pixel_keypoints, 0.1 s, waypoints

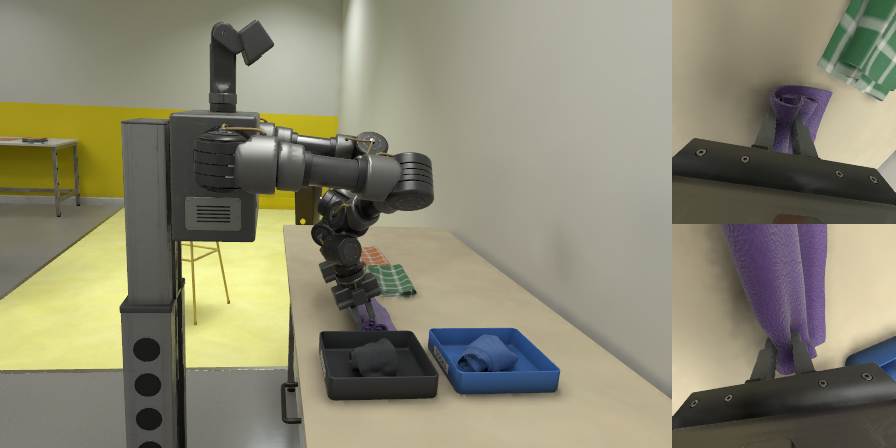R 79 252 1367, 31 91 28, 93 -35 11, 21. L 43 207 1558, 31 91 28, 93 -35 10, 21. Base. Camera 1385, 5 -97 -22

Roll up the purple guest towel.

R519588501527654501538647501 L503552501520605501511610502 B500500500
